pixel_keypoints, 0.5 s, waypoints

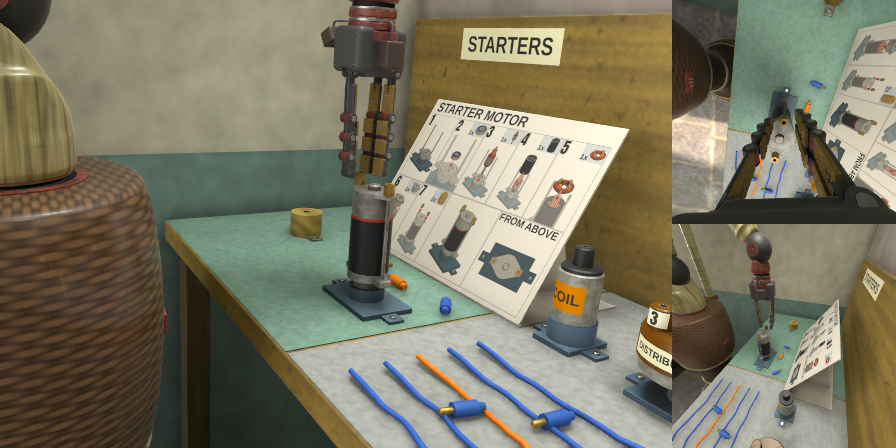R 36 -88 874, -6 96 27, 73 -14 67, 36. Camera 347, 6 -96 -27

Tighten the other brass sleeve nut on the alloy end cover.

R505232466483377460534359489
